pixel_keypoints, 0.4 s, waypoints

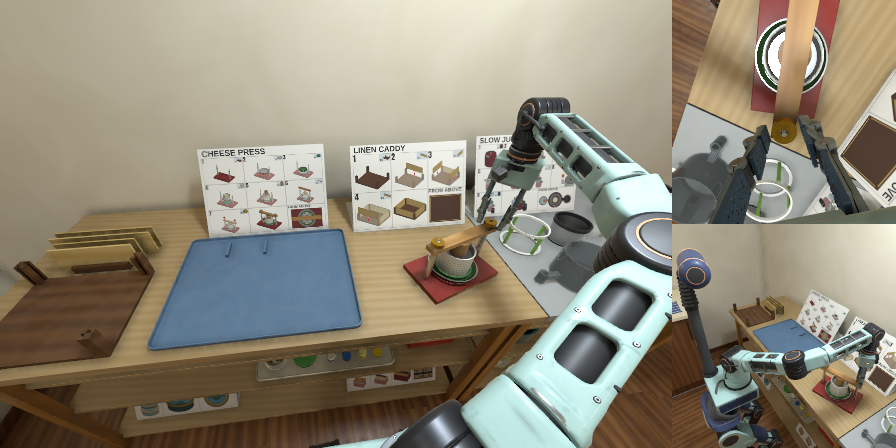R 434 -15 732, 0 77 64, -76 -42 50, 42. Base. Head -7 40. Camera 632, 0 -77 -64

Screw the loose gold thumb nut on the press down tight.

R672435500662496507647486494
